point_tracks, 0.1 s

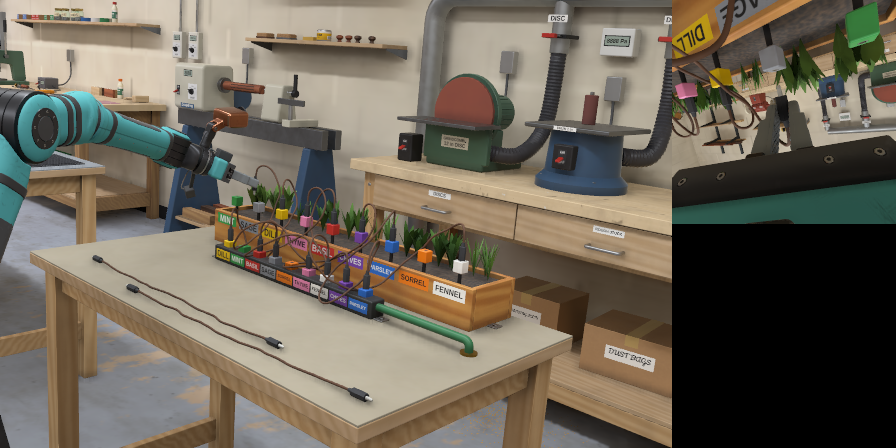R -209 -105 1908, 82 34 46, -41 -22 89, 12. Camera 505, 6 -97 -22
0: (207.9, 163.1, 1.853)
1: (253.1, 182.2, 1.894)
2: (249.1, 180.0, 1.923)

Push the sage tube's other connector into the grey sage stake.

0: (212.4, 166.3, 1.859)
1: (256.6, 184.8, 1.906)
2: (254.0, 183.3, 1.924)
